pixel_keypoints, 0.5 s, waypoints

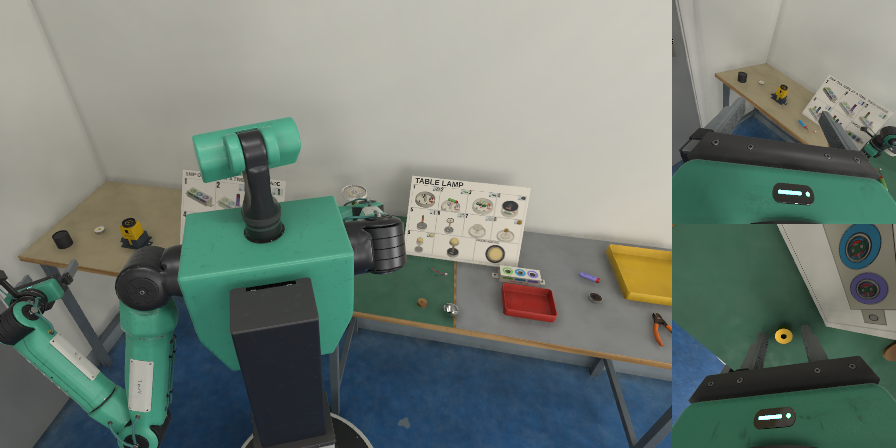R -249 157 1582, 2 79 61, 57 -51 65, 50. L -735 125 1097, -24 -42 87, 94 -33 9, 110. Base. Camera 1945, -2 -78 -62

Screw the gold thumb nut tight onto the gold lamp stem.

R429525502430565510435558494 L198611500241558500191584500 B500500500
